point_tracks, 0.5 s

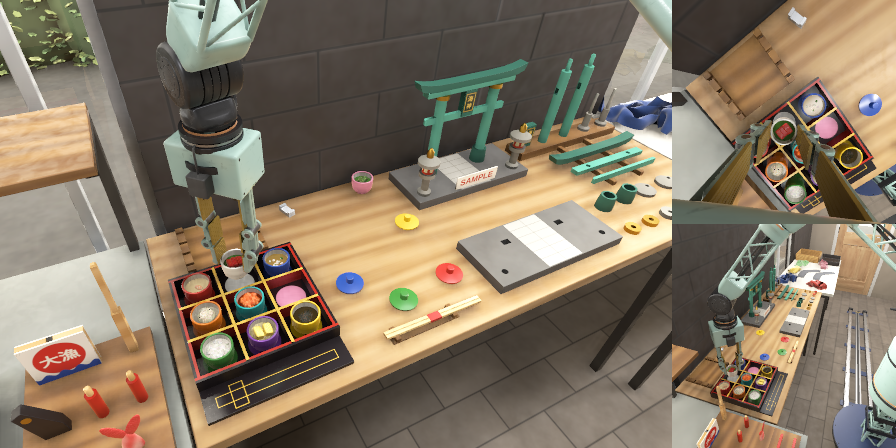R -185 52 813, -2 75 66, 95 23 -23, 49. Base. Camera 1468, 1 -75 -66
0: (223.3, 199.7, 0.735)
1: (215.8, 247.3, 0.822)
2: (250.1, 256.7, 0.805)
base: (0.000, 0.000, 0.000)

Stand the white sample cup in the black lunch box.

0: (226.2, 214.1, 0.756)
1: (219.8, 259.5, 0.842)
2: (251.0, 268.2, 0.827)
